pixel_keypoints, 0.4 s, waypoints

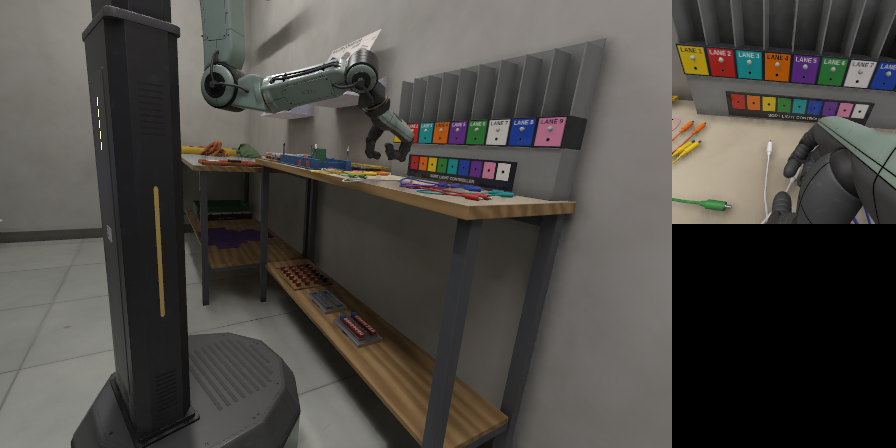R 131 -177 905, -18 72 67, 97 1 25, 10, tips 22 36 129, 23 77 130, 8 52 89, -13 48 80. Base. Camera 934, 7 -97 -23

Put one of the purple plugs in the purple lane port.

R569344490558405500572406482t501499500i500500501m499500501r500500499 B500500500
